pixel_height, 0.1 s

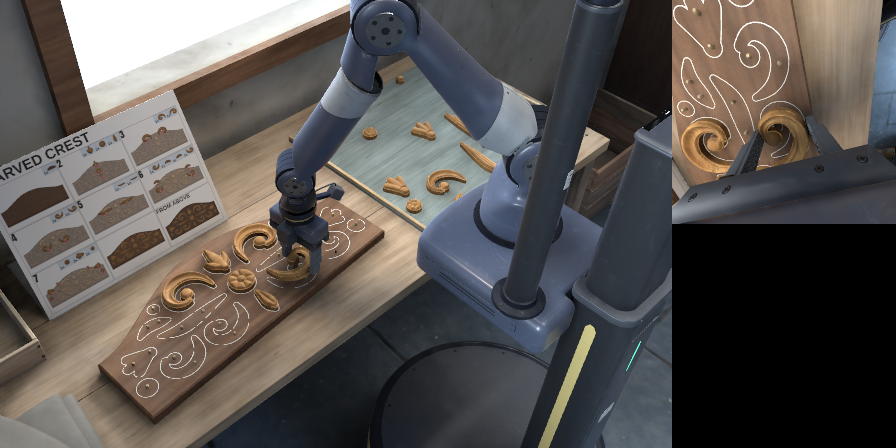R -65 1073 988, 1 100 0, 77 -1 -64, 63. Base. Camera 1136, 0 70 71, 100 0 0

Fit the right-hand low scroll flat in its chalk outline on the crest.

R300257063500500500490 B500500500
